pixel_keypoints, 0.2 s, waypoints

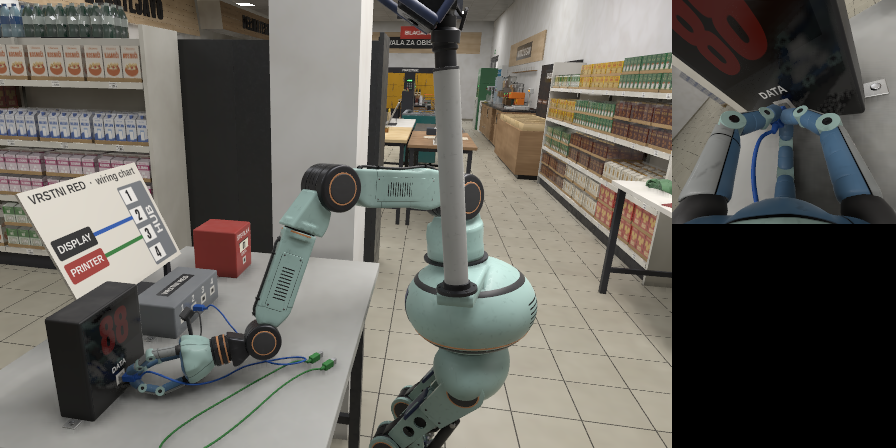R -390 292 933, -95 22 -22, 1 74 68, 3, tips 0 -11 146, 3 2 142, -10 9 146. Base. Camera 599, 2 -96 -29

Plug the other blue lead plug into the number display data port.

R358695500294715496299730505t500521487i481489484m526482480
